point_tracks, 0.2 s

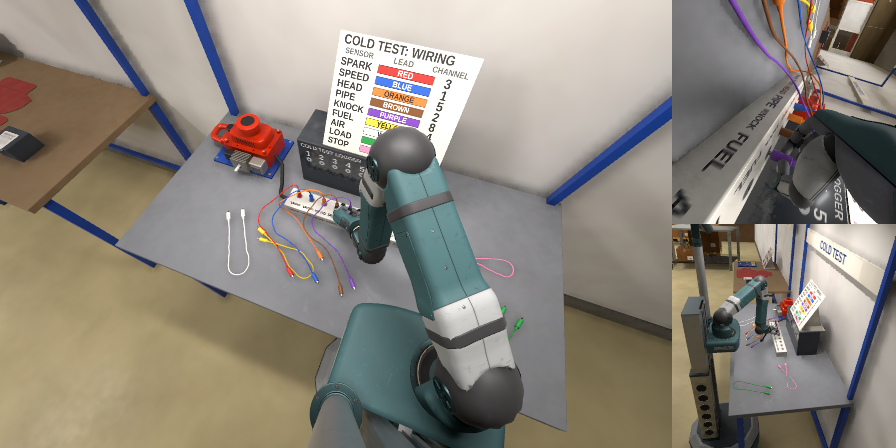R 51 -57 914, 31 -51 81, -94 -31 16, 1, tips 15 35 105, 18 57 109, 7 45 62. Base. Head 21 61. Camera 840, 0 -48 -88
0: (339.6, 224.3, 0.817)
1: (352.8, 207.4, 0.912)
2: (347.0, 205.5, 0.916)
3: (0.015, 0.035, 0.105)
4: (0.018, 0.057, 0.109)
5: (0.007, 0.045, 0.062)
base: (0.000, 0.000, 0.000)
head: (0.361, 1.072)

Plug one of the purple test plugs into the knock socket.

0: (339.8, 225.4, 0.822)
1: (352.8, 208.5, 0.917)
2: (347.3, 206.8, 0.921)
3: (0.019, 0.051, 0.095)
4: (0.022, 0.041, 0.098)
